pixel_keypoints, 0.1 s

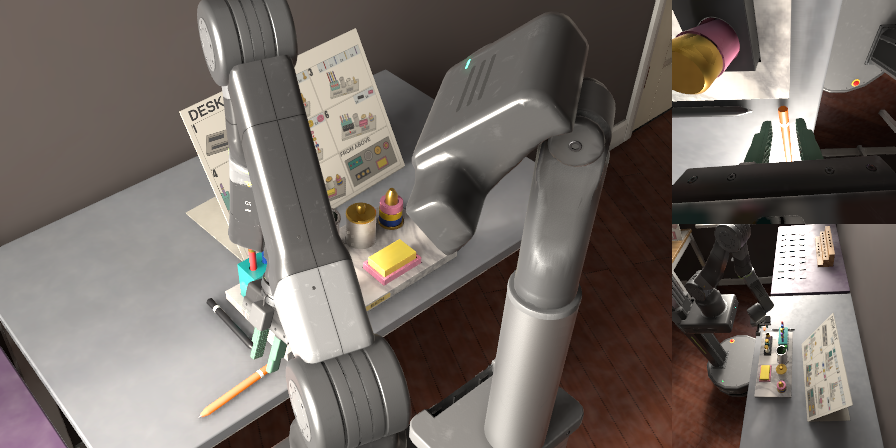R -113 215 1393, -24 86 46, 68 48 -55, 29. Base. Camera 1926, -2 -74 -67

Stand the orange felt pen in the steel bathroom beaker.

R446617508427701502434711513 B500500500
